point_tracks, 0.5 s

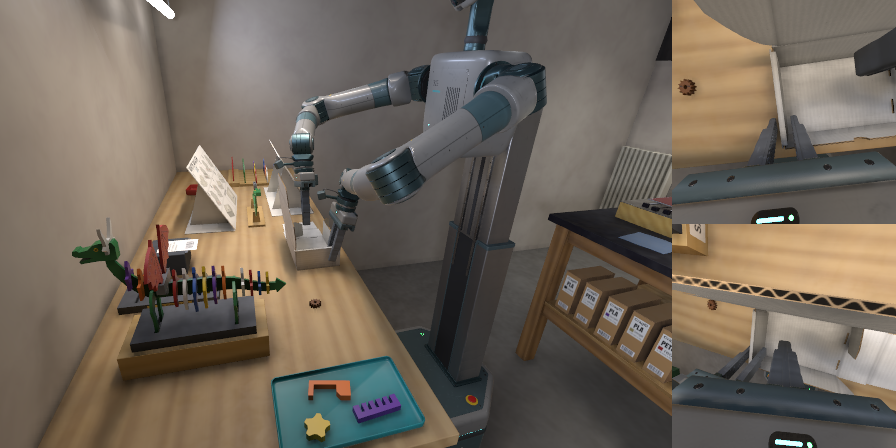R -101 -8 1170, 4 99 14, -29 -13 95, 0. L -16 103 1139, -26 91 32, -29 -39 87, 26. Base. Camera 1478, 4 -91 -40
0: (303.4, 185.2, 1.153)
1: (306.0, 220.9, 1.161)
2: (304.8, 220.2, 1.180)
10: (339.8, 221.2, 1.101)
11: (328.2, 250.8, 1.159)
12: (332.1, 257.3, 1.119)
base: (0.000, 0.000, 0.000)

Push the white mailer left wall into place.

0: (303.2, 185.4, 1.153)
1: (305.9, 221.0, 1.161)
2: (304.7, 220.3, 1.180)
10: (330.8, 224.4, 1.096)
11: (323.2, 254.2, 1.160)
12: (326.9, 260.8, 1.119)
